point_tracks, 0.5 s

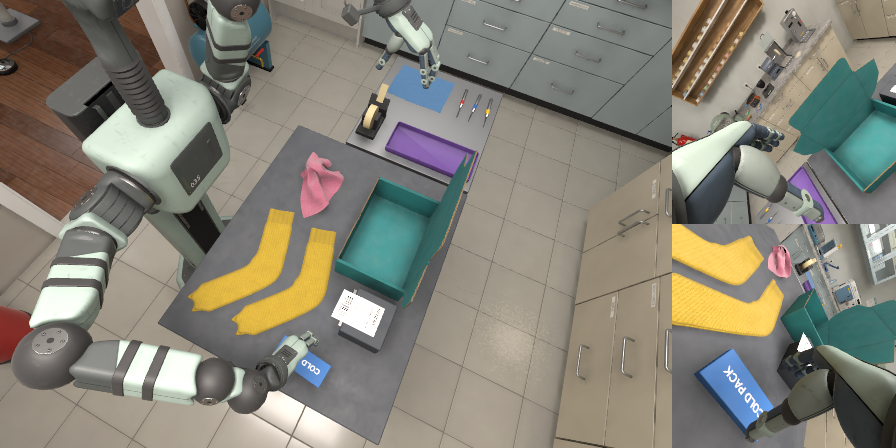R -91 303 776, 12 53 84, 52 -75 40, 81, tips 13 -7 104, 18 86 105, 3 86 105, -10 86 102. L 131 -293 661, -5 44 90, -90 -41 15, 81, tips 13 10 103, 18 -89 104, 3 -89 105, -11 -90 102. Base. Camera 929, 5 -44 -89
0: (281.7, 343.3, 0.676)
1: (282.3, 376.0, 0.756)
2: (307.3, 336.0, 0.796)
3: (0.013, -0.007, 0.104)
4: (0.018, 0.086, 0.105)
5: (0.003, 0.086, 0.105)
6: (-0.010, 0.086, 0.102)
10: (419.5, 10.9, 0.554)
11: (378.7, 63.9, 0.669)
12: (426.7, 81.6, 0.654)
13: (0.013, 0.010, 0.103)
14: (0.018, -0.089, 0.104)
15: (0.003, -0.089, 0.105)
16: (-0.011, -0.090, 0.102)
base: (0.000, 0.000, 0.000)

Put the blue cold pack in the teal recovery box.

0: (288.4, 349.3, 0.733)
1: (288.3, 379.3, 0.813)
2: (311.5, 342.1, 0.853)
6: (-0.011, 0.086, 0.102)
10: (419.7, 11.1, 0.554)
11: (378.9, 64.0, 0.669)
12: (426.9, 81.7, 0.654)
